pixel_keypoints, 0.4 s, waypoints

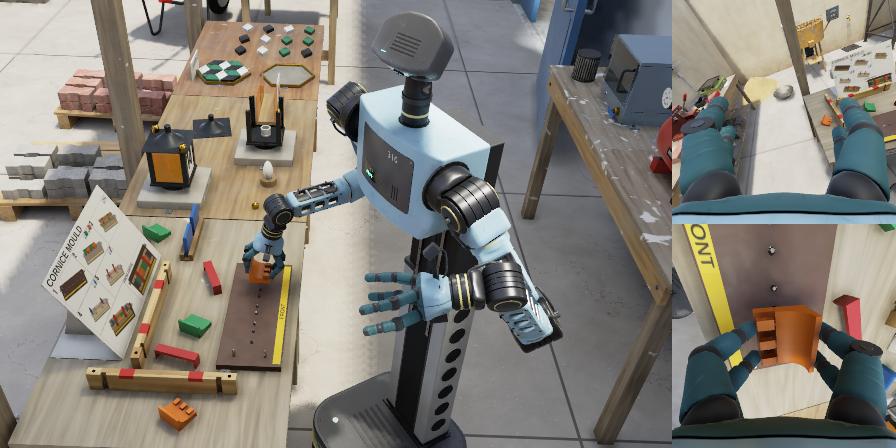R -216 127 1903, -28 75 60, -96 -23 -15, 54, tips 19 -35 131, 19 36 131, -19 36 131, -19 -35 131. L 60 133 1113, -98 14 16, 11 -31 94, 112, tips 19 66 131, 19 -66 131, -19 -66 131, -19 66 131. Base. Camera 1368, 3 -79 -62

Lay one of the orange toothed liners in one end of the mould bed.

R434531510434579509415572510t500515497i500477495m500476495r500523495 L605603500536592500532642500 B500500500
